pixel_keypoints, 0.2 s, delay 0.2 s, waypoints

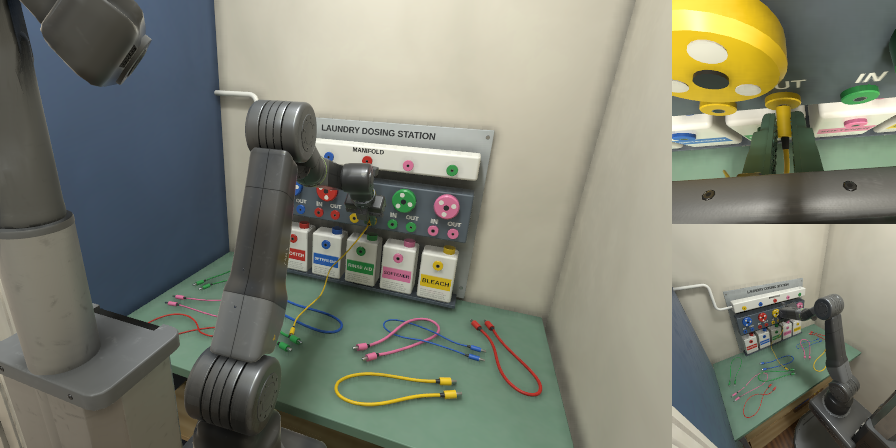R 105 -11 1172, 20 49 85, 93 16 -32, 11. Base. Camera 663, 4 -94 -35

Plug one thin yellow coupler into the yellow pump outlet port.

R528462507531491506536492510 B500500500
